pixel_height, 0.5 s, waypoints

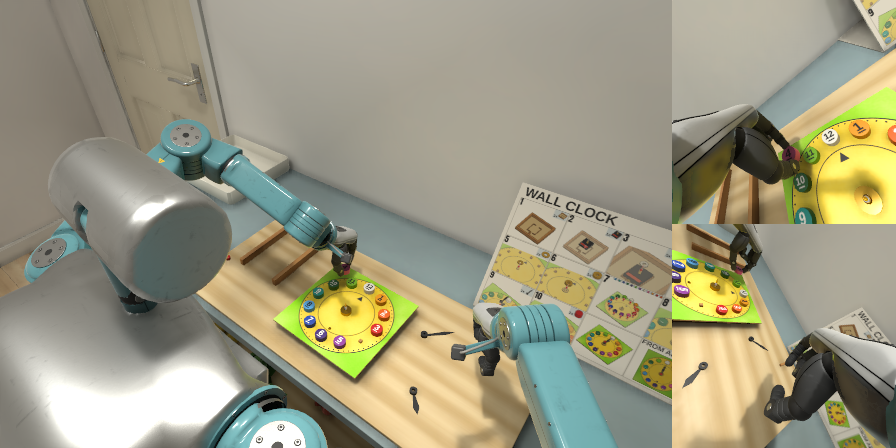R 221 653 450, 0 100 0, 9 0 100, 22, tips 16 21 106, 17 72 108, 6 44 74. L -10 708 727, 1 100 0, -50 0 -87, 10, tips 15 -29 124, 15 -65 125, 7 -44 63. Base. Camera 801, -3 62 78, 100 4 0

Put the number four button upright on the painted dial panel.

R479351147500500500499t500501500i500500501m500500500 L354310103500500500490t501489497i502511497m500500500 B500500500
